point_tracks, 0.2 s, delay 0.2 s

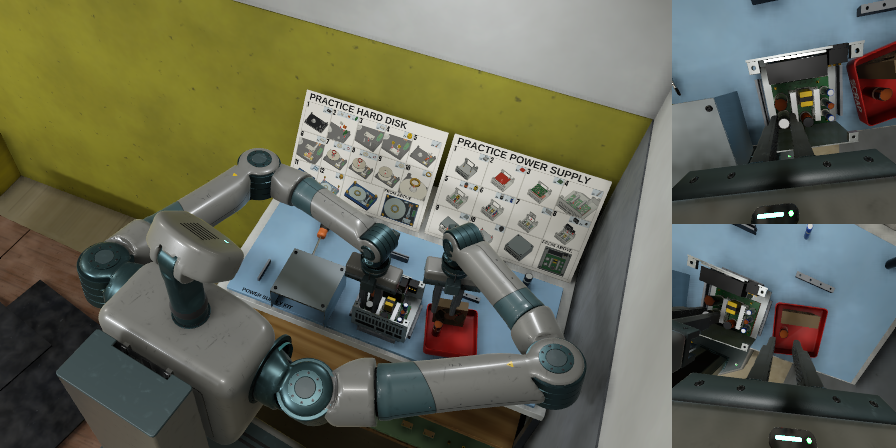R 258 201 1593, -4 63 78, 98 15 -8, 32. L 85 204 1677, -3 62 78, 92 33 -23, 21. Base. Camera 1496, 4 -63 -78
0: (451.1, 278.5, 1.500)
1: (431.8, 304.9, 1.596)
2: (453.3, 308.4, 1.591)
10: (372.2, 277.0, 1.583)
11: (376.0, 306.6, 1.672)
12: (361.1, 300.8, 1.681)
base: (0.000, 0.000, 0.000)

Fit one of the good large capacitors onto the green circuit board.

0: (451.1, 278.6, 1.501)
1: (431.9, 304.9, 1.596)
2: (453.3, 308.5, 1.592)
10: (372.5, 276.9, 1.583)
11: (378.2, 307.3, 1.671)
12: (359.3, 299.9, 1.683)
